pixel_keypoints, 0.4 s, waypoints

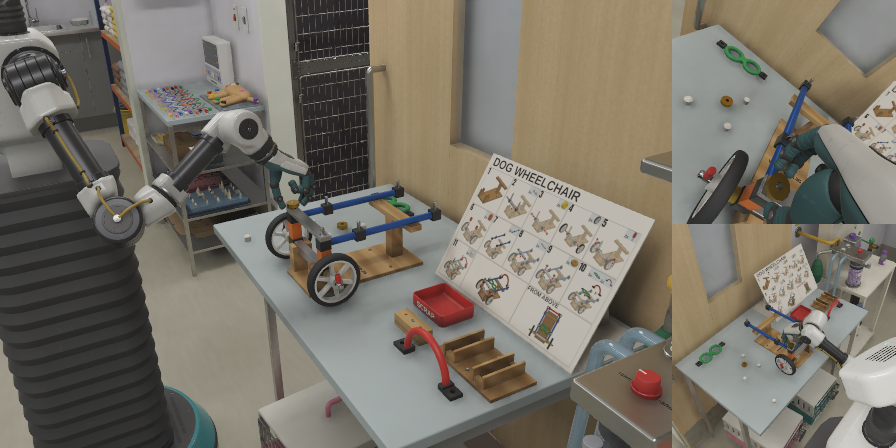R -100 -53 1466, 5 91 42, 90 -23 37, 34, tips 15 22 124, 24 71 125, 7 71 125, -10 40 66, -21 39 59. Base. Camera 734, -5 -91 -42

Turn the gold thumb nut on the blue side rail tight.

R451390501448467504465463498t500503500i500491500m500491500r500500500l500500500 B500500500
